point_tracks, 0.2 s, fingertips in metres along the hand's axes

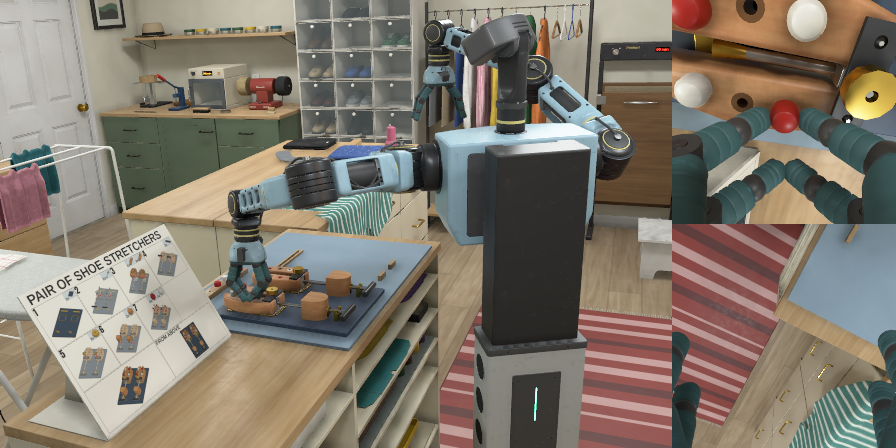R 287 -308 1901, 4 95 32, -100 7 -7, 112, tips 19 -66 131, 19 66 131, -19 66 131, -19 -66 131. L -206 169 1612, 2 98 18, 97 2 -23, 14, tips 18 16 131, 19 -15 131, -19 -6 128, -19 7 128. Base. Camera 1605, -5 -95 -31
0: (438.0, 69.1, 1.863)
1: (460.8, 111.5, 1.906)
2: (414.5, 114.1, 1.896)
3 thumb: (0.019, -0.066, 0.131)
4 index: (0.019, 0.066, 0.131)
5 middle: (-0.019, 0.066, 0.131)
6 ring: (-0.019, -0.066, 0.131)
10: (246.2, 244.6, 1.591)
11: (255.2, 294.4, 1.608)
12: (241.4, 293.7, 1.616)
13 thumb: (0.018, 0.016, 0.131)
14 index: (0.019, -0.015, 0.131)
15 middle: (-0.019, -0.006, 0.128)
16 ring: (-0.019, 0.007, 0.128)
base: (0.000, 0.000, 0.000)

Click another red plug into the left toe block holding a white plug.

0: (438.1, 69.1, 1.863)
1: (460.9, 111.5, 1.906)
2: (414.6, 114.1, 1.896)
10: (246.3, 243.4, 1.590)
11: (256.2, 293.2, 1.607)
12: (240.7, 292.5, 1.616)
13 thumb: (0.018, 0.019, 0.131)
14 index: (0.019, -0.018, 0.131)
15 middle: (-0.019, -0.009, 0.128)
16 ring: (-0.019, 0.010, 0.128)
